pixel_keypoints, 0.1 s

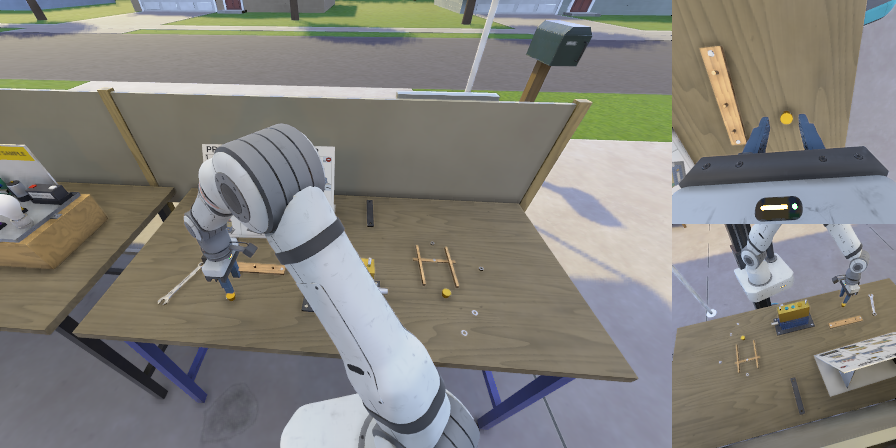R -287 159 744, 1 74 67, -8 67 -74, 41. Base. Camera 703, 0 -74 -67

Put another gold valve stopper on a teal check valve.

R380554532396581528388608530 B500500500
